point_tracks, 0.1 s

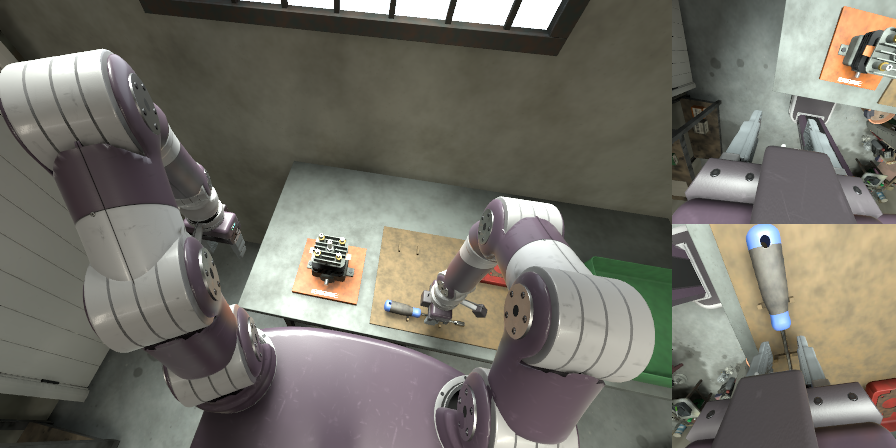R 264 249 874, 1 54 84, 22 -82 53, 36. L -252 57 720, 0 55 83, 98 17 -11, 60. Base. Camera 1718, 0 -55 -84
0: (441.8, 297.5, 0.773)
1: (429.1, 322.3, 0.859)
2: (430.4, 302.8, 0.888)
10: (207.8, 218.0, 0.620)
11: (242.0, 250.7, 0.715)
12: (209.3, 244.6, 0.724)
base: (0.000, 0.000, 0.000)

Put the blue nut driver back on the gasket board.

0: (447.6, 289.1, 0.731)
1: (433.7, 316.1, 0.817)
2: (434.9, 295.8, 0.847)
10: (207.5, 218.4, 0.619)
11: (241.8, 251.0, 0.715)
12: (209.1, 244.9, 0.724)
